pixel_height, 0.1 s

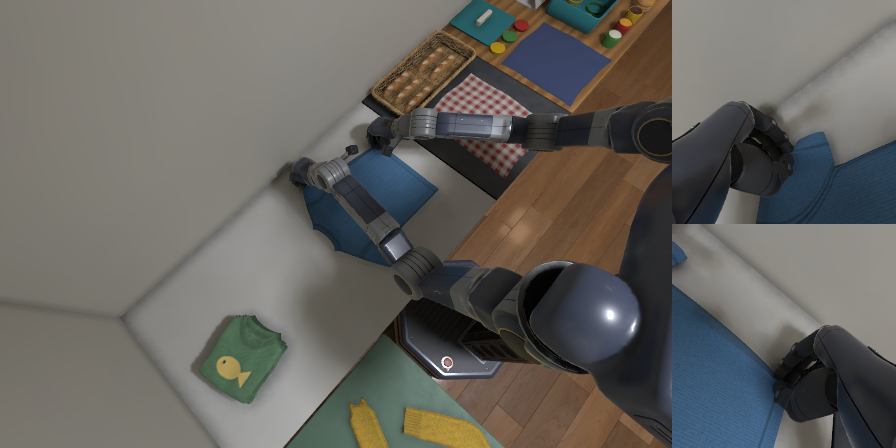R 97 917 606, -2 100 2, -73 -3 69, 1, tips 16 42 120, 20 57 124, 4 60 123, -12 59 122, -27 61 109. L -111 917 489, -2 100 3, 72 3 -69, 0, tips 16 -46 119, 20 -60 124, 4 -59 122, -12 -61 122, -28 -63 109. Base. Camera 930, -4 94 35, 100 4 0

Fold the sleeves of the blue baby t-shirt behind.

R377146013500500500499t503520491i500487495m500495498r500498500l500498500 L311180013500500500500t502486493i500514495m500503500r500503500l500503500 B500500500
